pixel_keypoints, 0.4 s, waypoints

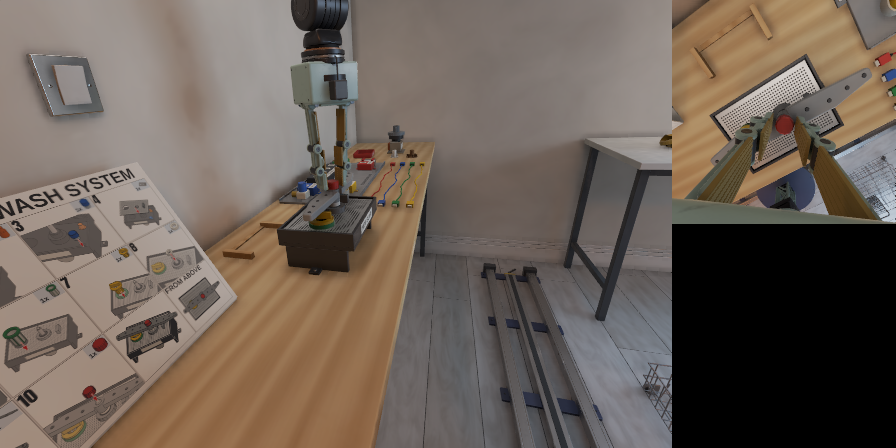R -11 -110 765, 6 92 38, 83 -26 49, 39. Base. Camera 1162, -7 -92 -39

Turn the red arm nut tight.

R491349499491430511497427488 B500500500
